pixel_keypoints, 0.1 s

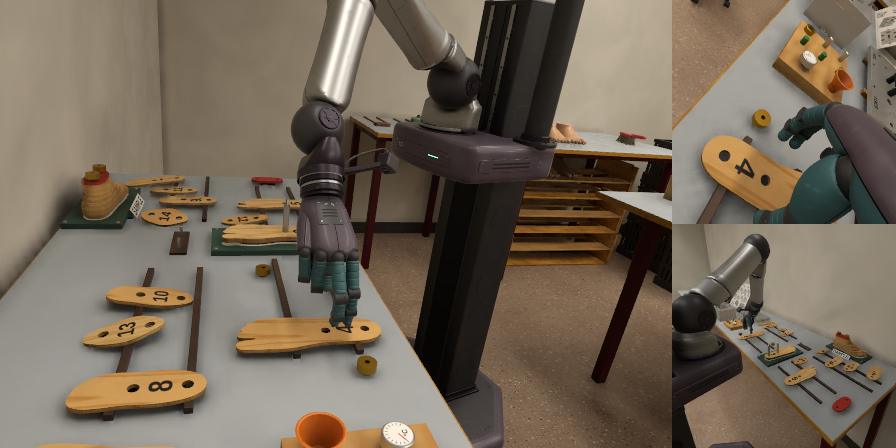R -3 101 627, -9 93 36, 23 37 -90, 72, tips 15 4 124, 24 90 125, 7 90 125, -10 40 66, -21 39 59. Base. Camera 378, 10 -93 -35

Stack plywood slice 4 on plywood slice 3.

R505490501489589500505641500t500499500i500501500m500501500l500500500
